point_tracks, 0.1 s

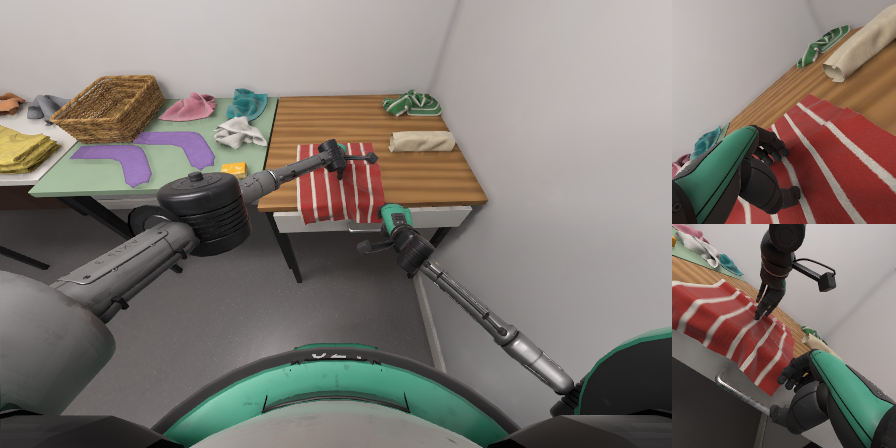R 140 -1 674, -2 20 98, -3 -98 20, 30, tips 15 24 125, 21 69 126, 4 69 125, -13 70 122, -28 72 110. L 15 -187 770, 2 39 92, -5 92 -39, 45, tips 15 -17 125, 21 -77 126, 4 -77 125, -13 -78 121, -28 -80 109. Base. Head 0 52. Camera 1349, 0 -57 -82
0: (392.5, 212.9, 0.557)
1: (382.2, 230.8, 0.669)
2: (381.0, 214.4, 0.679)
3: (0.015, 0.024, 0.125)
4: (0.021, 0.069, 0.126)
5: (0.004, 0.069, 0.125)
6: (-0.013, 0.070, 0.122)
7: (-0.028, 0.072, 0.110)
10: (339.2, 143.8, 0.660)
11: (339.0, 176.6, 0.758)
12: (339.9, 161.0, 0.783)
13: (0.015, -0.017, 0.125)
14: (0.021, -0.077, 0.126)
15: (0.004, -0.077, 0.125)
16: (-0.013, -0.078, 0.121)
17: (-0.028, -0.080, 0.109)
base: (0.000, 0.000, 0.000)
head: (-0.001, 0.899)

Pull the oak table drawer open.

0: (389.8, 215.0, 0.568)
1: (380.1, 232.0, 0.681)
2: (378.9, 216.0, 0.690)
10: (339.2, 144.6, 0.662)
11: (338.9, 177.7, 0.759)
12: (339.8, 161.2, 0.786)
13: (0.015, -0.014, 0.125)
14: (0.021, -0.078, 0.125)
15: (0.004, -0.078, 0.125)
